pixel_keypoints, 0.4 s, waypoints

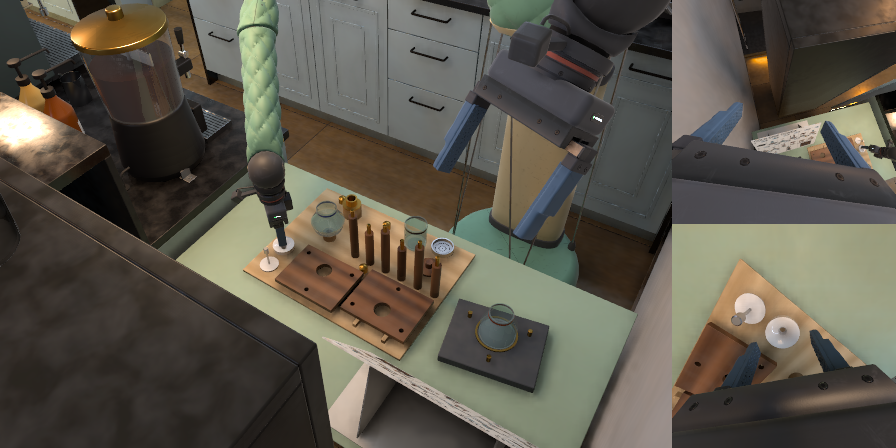R -147 18 1512, 7 69 72, -27 -68 68, 70. L 144 -32 563, -43 82 37, -49 -56 67, 110. Camera 1164, -7 -69 -72

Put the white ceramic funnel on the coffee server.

R439482525449547524442511523 L718280499
